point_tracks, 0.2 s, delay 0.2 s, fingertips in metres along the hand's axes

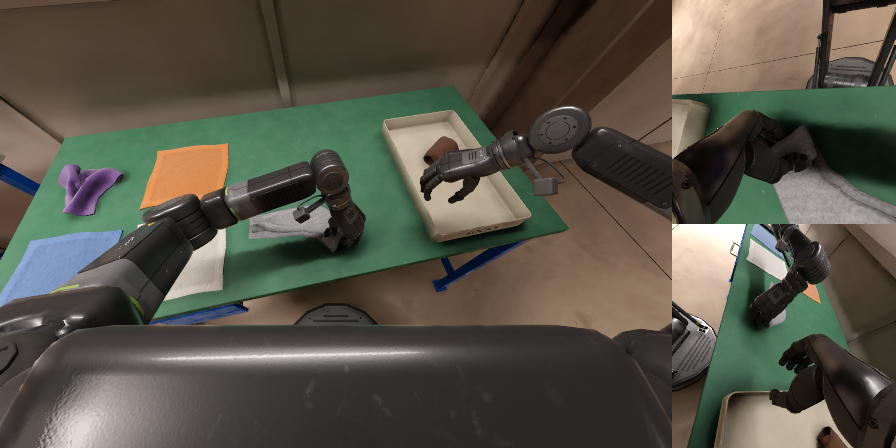R 248 -65 531, -1 48 88, -97 -21 10, 40, tips 15 19 125, 21 74 126, 4 74 125, -12 75 121, -28 76 110. L 6 29 631, -25 29 92, -75 -67 1, 15, tips 16 -36 122, 21 -64 124, 4 -67 124, -13 -65 122, -27 -66 109. Base. Head 0 60. Camera 1407, 0 -48 -88
0: (466.0, 158.8, 0.426)
1: (452.6, 198.3, 0.528)
2: (426.9, 193.4, 0.534)
3 thumb: (0.015, 0.019, 0.125)
4 index: (0.021, 0.074, 0.126)
5 middle: (0.004, 0.074, 0.125)
6 ring: (-0.012, 0.075, 0.121)
7 little: (-0.028, 0.076, 0.110)
10: (350.4, 220.7, 0.520)
11: (332.4, 229.2, 0.631)
12: (341.7, 237.6, 0.631)
13 thumb: (0.016, -0.036, 0.122)
14 index: (0.021, -0.064, 0.124)
15 middle: (0.004, -0.067, 0.124)
16 ring: (-0.013, -0.065, 0.122)
17 little: (-0.027, -0.066, 0.109)
base: (0.000, 0.000, 0.000)
head: (0.000, 1.051)

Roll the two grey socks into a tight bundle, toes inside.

0: (466.0, 158.8, 0.426)
1: (452.6, 198.2, 0.528)
2: (426.8, 193.3, 0.535)
3 thumb: (0.015, 0.020, 0.125)
10: (351.8, 222.5, 0.523)
11: (333.5, 230.3, 0.633)
12: (338.6, 235.2, 0.634)
13 thumb: (0.016, -0.041, 0.121)
14 index: (0.020, -0.060, 0.123)
15 middle: (0.004, -0.064, 0.124)
16 ring: (-0.013, -0.062, 0.122)
17 little: (-0.028, -0.064, 0.109)
